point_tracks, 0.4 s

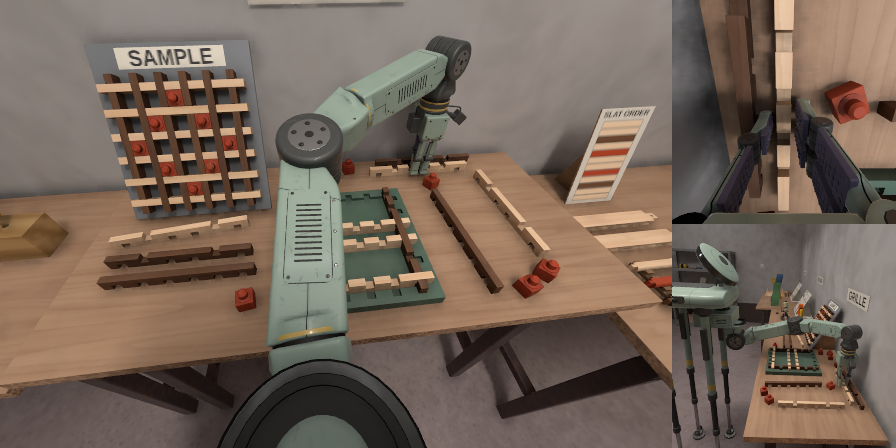R 218 -160 684, 0 68 73, 12 73 -68, 23. Base. Head -7 47. Camera 417, 0 -68 -73
0: (427.9, 119.8, 0.596)
1: (413.3, 159.1, 0.698)
2: (418.7, 168.1, 0.669)
base: (0.000, 0.000, 0.000)
head: (-0.123, 0.819)

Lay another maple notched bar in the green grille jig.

0: (427.8, 119.8, 0.596)
1: (414.3, 160.8, 0.693)
2: (417.6, 166.3, 0.675)
head: (-0.125, 0.819)
